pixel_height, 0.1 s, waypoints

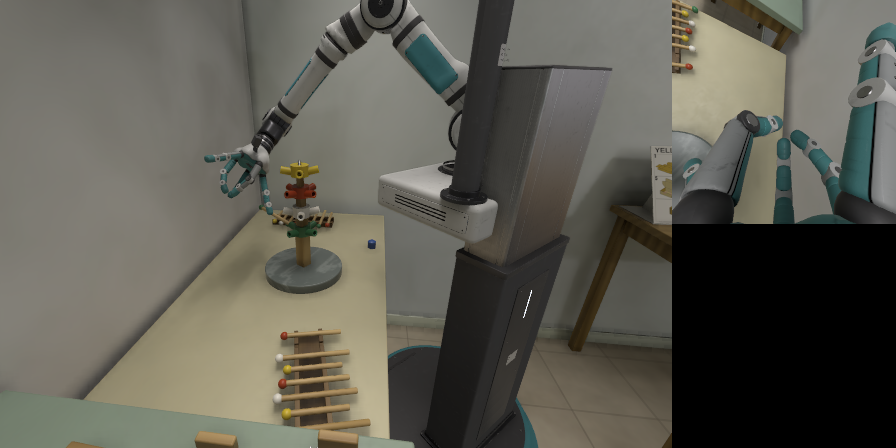R -278 272 821, -42 62 -66, -74 18 64, 17, tips 0 -16 147, 112 -37 130, 10 13 146, -10 13 146, -112 -36 130. Base. Camera 576, 0 41 91, 100 0 0

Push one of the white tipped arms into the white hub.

R236202293515468520501t500499500i501500499m501501500r500501500l499500500 B500500500
